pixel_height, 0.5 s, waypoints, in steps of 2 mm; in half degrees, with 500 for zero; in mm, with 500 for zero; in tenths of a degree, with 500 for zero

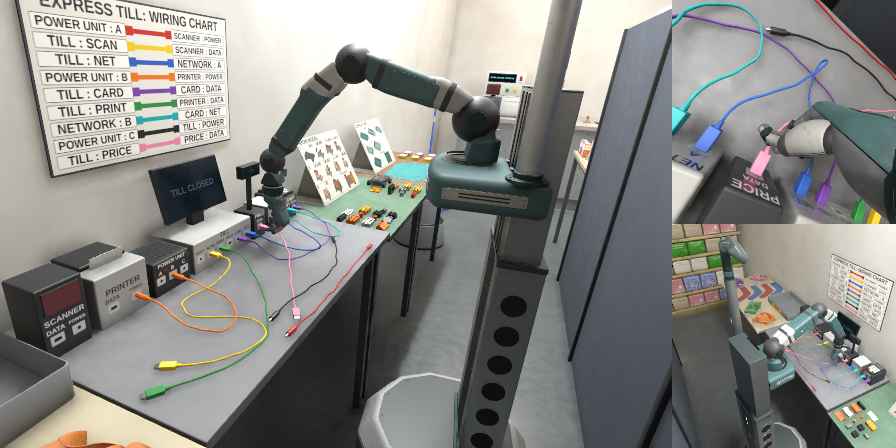R -192 503 1230, -50 80 34, 66 60 -45, 0, tips 54 53 113, 20 45 120, 5 37 70. Base. Camera 1343, 2 36 93, 100 -5 0

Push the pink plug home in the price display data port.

R266229420500500501500t500500500i500500501m499500501 B500500500
